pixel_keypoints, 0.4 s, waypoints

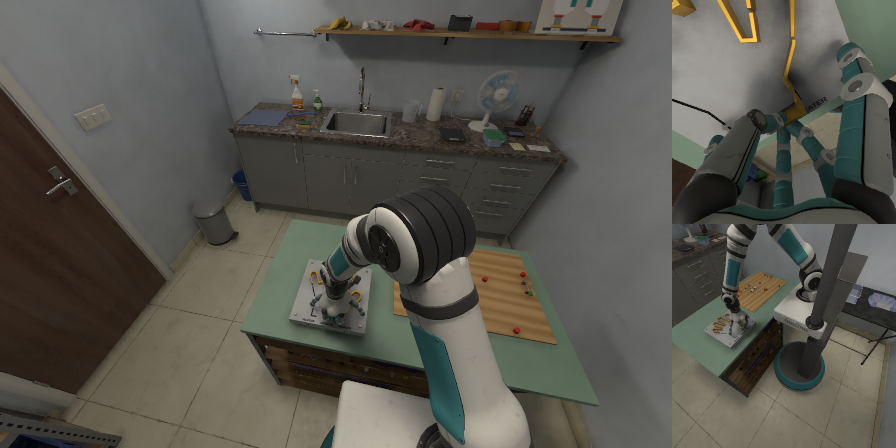R -2 315 841, 0 74 68, -20 66 -72, 1, tips 0 -7 146, 89 -29 145, 6 7 147, -6 7 146, -90 -29 145. Base. Head 11 44. Camera 1713, 0 -72 -70

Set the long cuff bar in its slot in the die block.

R499610509499631512498643503t500519486i500500500m489485487r511485487l500500500 B500500500
